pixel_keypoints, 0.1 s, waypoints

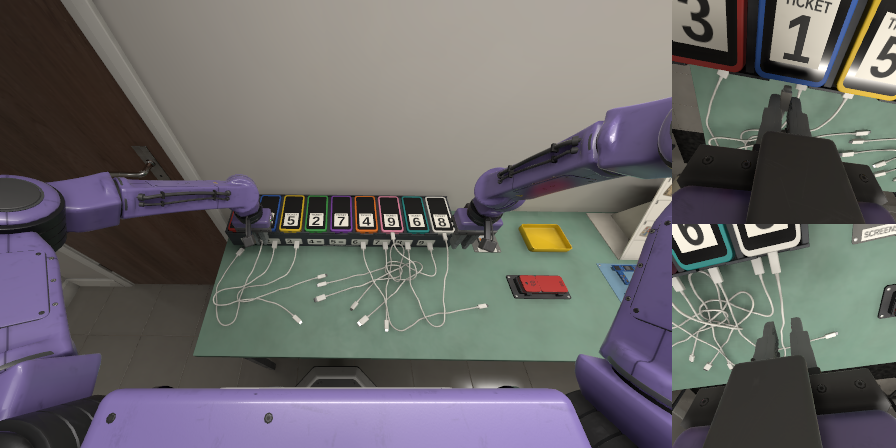R 335 50 684, 0 57 82, 100 1 -1, 18. L -224 45 762, 0 56 83, 100 1 0, 11. Base. Head 0 55. Camera 1542, 0 -57 -82

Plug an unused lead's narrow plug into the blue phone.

R642488500614526501628526501 L416479510430516509422515509 B500500500 E501500
